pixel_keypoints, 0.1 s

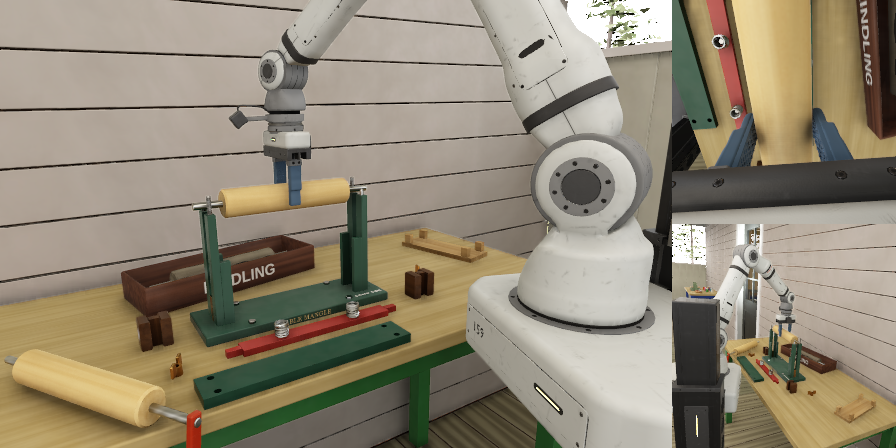R -91 -52 874, 1 97 24, -50 -21 84, 50. Base. Camera 390, -2 -97 -24

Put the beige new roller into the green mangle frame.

R450368503459468508446460499 B500500500
